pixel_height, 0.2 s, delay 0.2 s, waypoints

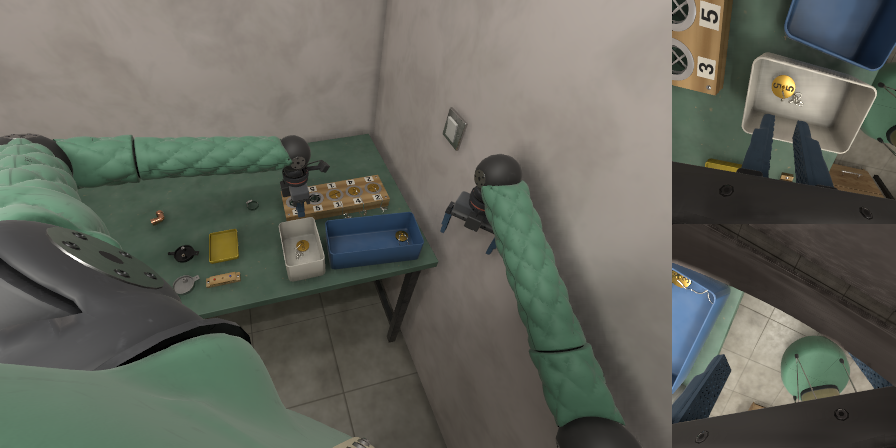R 333 653 511, 0 100 0, 82 0 -58, 110. L -108 712 665, 0 100 0, 27 0 -96, 20. Camera 900, 0 76 65, 100 0 0

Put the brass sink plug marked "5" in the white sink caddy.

R466237248500500500500 L299208191500501500500
